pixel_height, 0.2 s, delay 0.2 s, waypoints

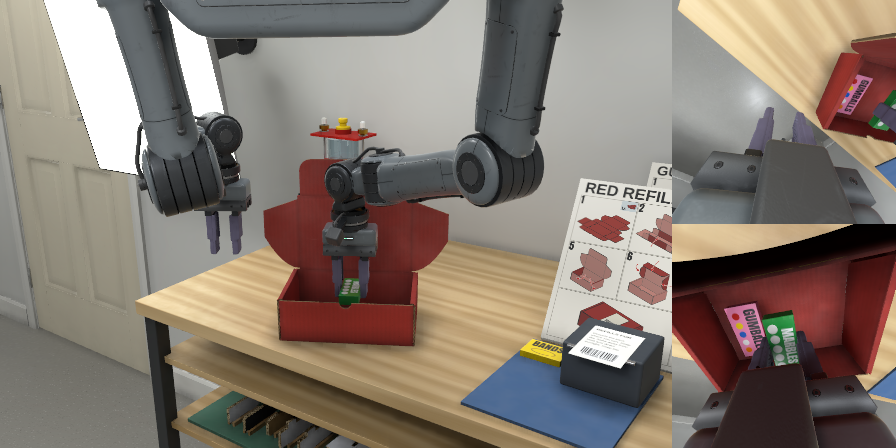R 17 512 1219, 0 100 0, 99 0 -14, 35. L -211 427 1232, 0 100 0, 100 0 -9, 30. Base. Camera 588, -1 30 95, 100 2 0

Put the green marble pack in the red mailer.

R351314023500500500498 L225245162 B500500500
